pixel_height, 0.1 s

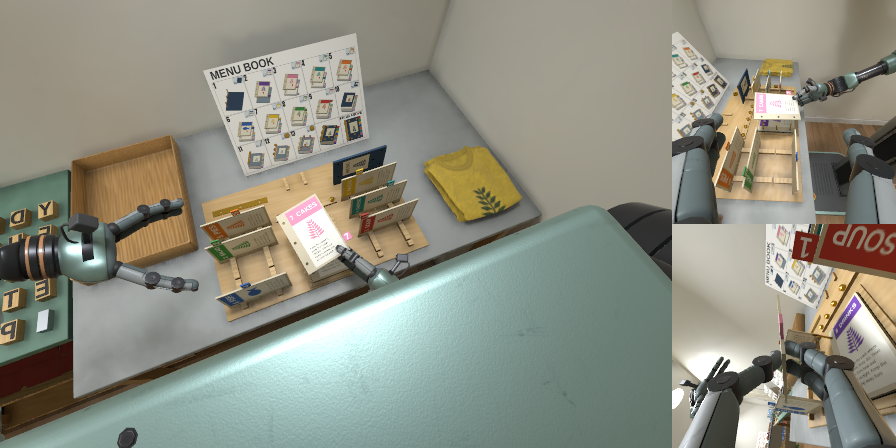R 15 648 250, -77 -3 63, 12 97 19, 0, tips 0 -8 144, 12 6 146, -12 6 146. L -256 460 190, 81 50 32, 37 0 -93, 126, tips 0 75 145, 12 -74 147, -12 -74 147. Base. Camera 777, 0 90 44, 100 0 0

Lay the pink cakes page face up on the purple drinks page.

R345255102484514507501t500526484i500479489m500480489 L179243317t500500500 B500500500
